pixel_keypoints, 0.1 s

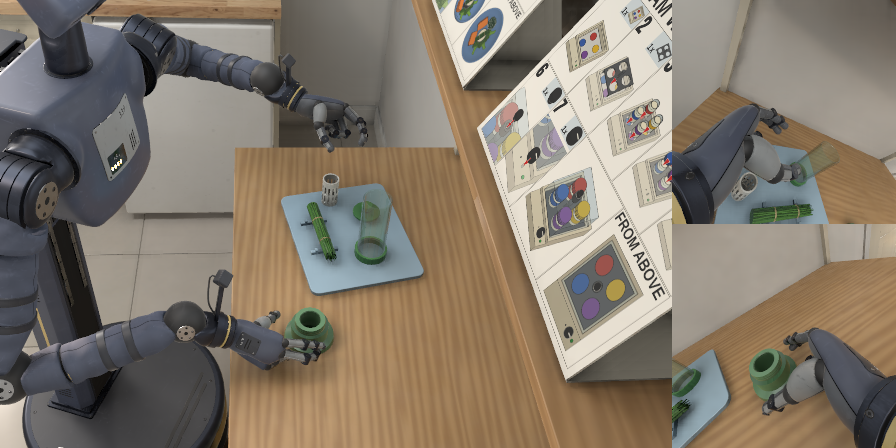R -76 205 1400, 54 -4 84, 73 51 -45, 96, tips 15 -9 124, 23 106 124, 6 102 125, -10 41 64, -22 40 58. L 21 -173 1565, 37 88 -29, -89 26 -37, 60, tips 15 -10 124, 24 -85 126, 6 -85 125, -10 -40 66, -21 -39 59. Base. Camera 1175, 7 -71 -70

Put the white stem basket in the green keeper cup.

R409684473426641476471694476t500499499i500500500m500500500r500500501l500500500 L482307523481385530517374529t500502500i500499500m500500500r500500500l500500500 B500500500
